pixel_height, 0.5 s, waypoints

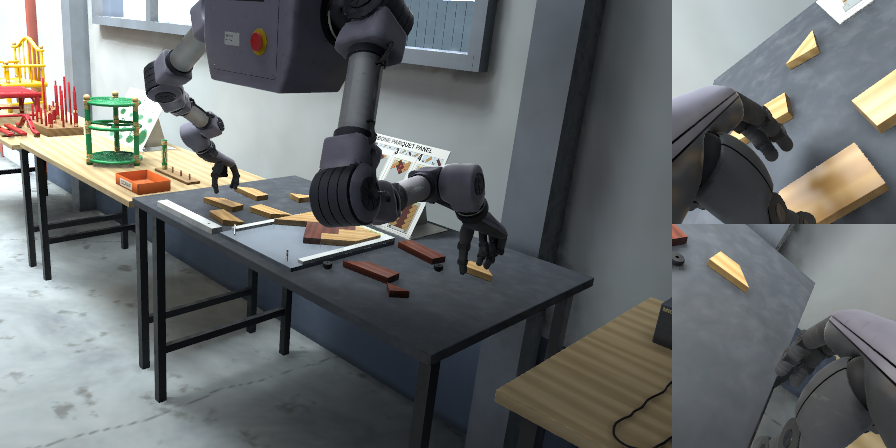R 330 468 1245, 0 100 0, 73 0 68, 56, tips 15 11 124, 24 82 125, 5 82 125, -11 40 66, -27 38 59. L -331 544 2016, 4 100 5, -64 7 -76, 57, tips 15 -11 125, 24 -83 126, 5 -83 126, -11 -40 66, -27 -37 59. Base. Camera 613, 2 30 95, 100 -7 0

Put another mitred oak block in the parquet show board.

R473264145500500500501t500500500i500500500m500499500r500500500l500500500 L224200021500500500498t500498500i500501500m500501500r500500499l500500500
